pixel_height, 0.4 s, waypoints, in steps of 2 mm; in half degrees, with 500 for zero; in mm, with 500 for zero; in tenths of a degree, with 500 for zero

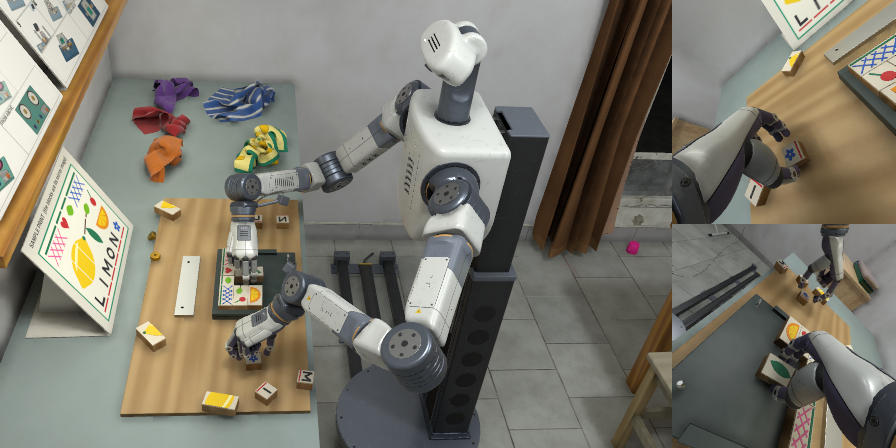R -135 1185 1327, 0 100 0, 10 0 -99, 31, tips 15 24 124, 24 71 126, 6 71 125, -10 43 56, -22 42 51. L -100 1174 1052, 0 100 0, 99 0 16, 47, tips 15 -16 125, 24 -77 126, 7 -77 125, -10 -40 66, -21 -39 59. Base. Camera 2029, 4 61 79, 100 -7 0

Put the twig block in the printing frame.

R249269426482502498512t500493500i500507500m500508500r500499501l501499502 L253355419500500500488t500494500i500508500m500506500r500499500l500500501 B500500500
